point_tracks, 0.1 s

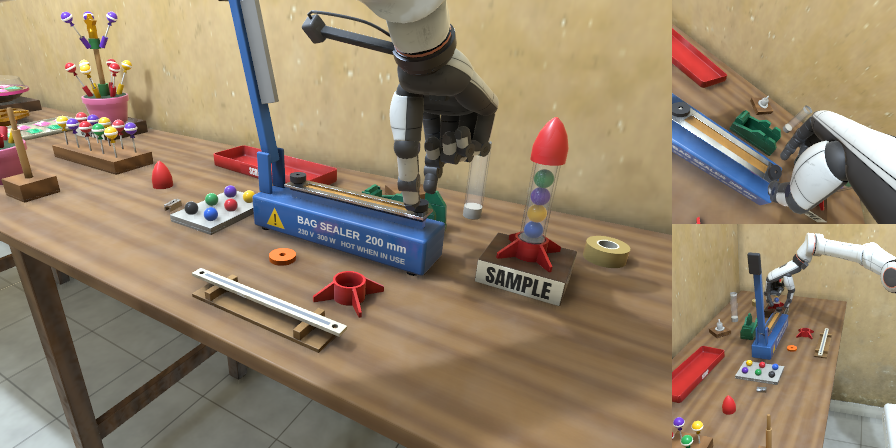R 118 -51 640, 0 91 42, 53 -36 77, 26, tips 21 34 177, 21 99 178, 9 62 106, -15 57 94, -30 56 85. Base. Camera 344, 0 -91 -42
0: (428.1, 96.9, 0.589)
1: (414.0, 191.2, 0.623)
2: (427.1, 181.4, 0.658)
3: (0.021, 0.034, 0.177)
4: (0.021, 0.099, 0.178)
5: (0.009, 0.062, 0.106)
6: (-0.015, 0.057, 0.094)
7: (-0.030, 0.056, 0.085)
base: (0.000, 0.000, 0.000)

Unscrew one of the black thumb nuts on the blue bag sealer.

0: (426.8, 105.8, 0.595)
1: (413.0, 198.7, 0.629)
2: (425.9, 188.6, 0.663)
3: (0.021, 0.033, 0.176)
4: (0.022, 0.100, 0.178)
